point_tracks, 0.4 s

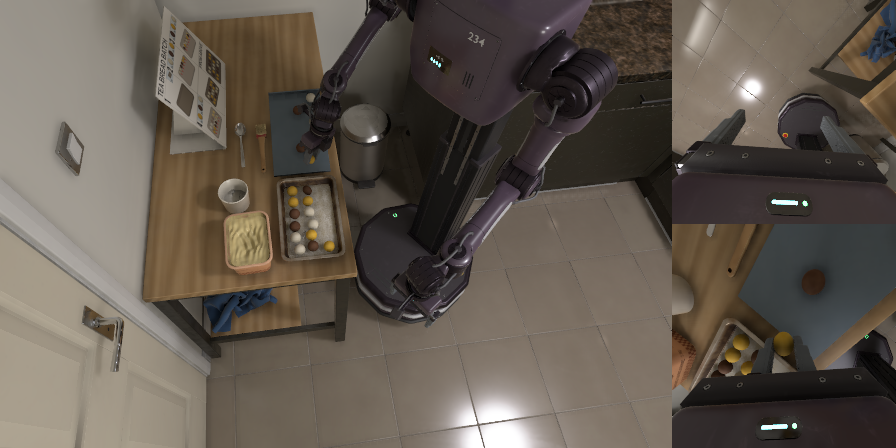R -82 -213 1432, -27 55 79, 62 -53 58, 27. L 195 213 1146, 0 49 87, -68 -64 36, 110. Base. Camera 2014, 1 -49 -87
0: (318.6, 130.6, 1.337)
1: (304.9, 160.4, 1.418)
2: (314.5, 154.0, 1.445)
10: (417.8, 288.6, 1.041)
11: (392.0, 287.8, 1.169)
12: (429.2, 323.4, 1.122)
base: (0.000, 0.000, 0.000)

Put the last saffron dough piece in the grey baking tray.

0: (326.1, 158.2, 1.288)
1: (311.9, 185.7, 1.375)
2: (321.7, 178.5, 1.399)
10: (417.9, 288.6, 1.041)
11: (392.1, 287.9, 1.169)
12: (429.3, 323.5, 1.122)
